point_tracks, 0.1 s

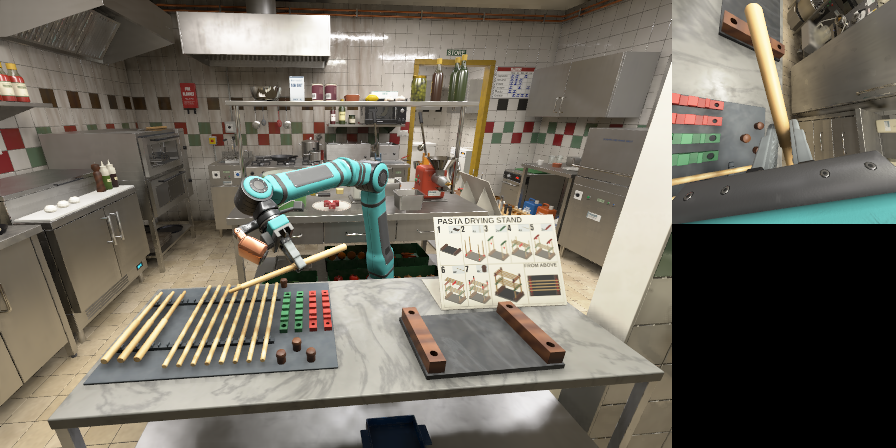R -90 103 750, 57 79 -22, 26 -42 -87, 17. Base. Camera 589, 0 -94 -34
0: (273.0, 225.9, 0.776)
1: (297.4, 266.7, 0.766)
2: (299.7, 262.1, 0.734)
base: (0.000, 0.000, 0.000)

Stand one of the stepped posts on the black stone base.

0: (291.2, 227.7, 0.769)
1: (318.6, 266.8, 0.754)
2: (322.8, 261.4, 0.732)
